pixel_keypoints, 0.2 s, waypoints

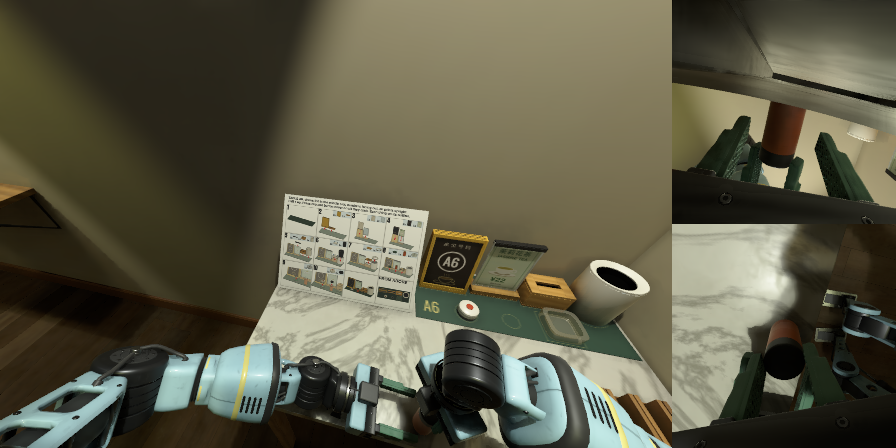R 180 354 449, -1 78 62, 23 61 -76, 37. L 148 380 479, 96 27 -6, 22 -60 77, 63. Base. Camera 633, 0 -79 -62

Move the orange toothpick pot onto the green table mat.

R624726503595739497611787508 L502745495560738495559812494 B500500500
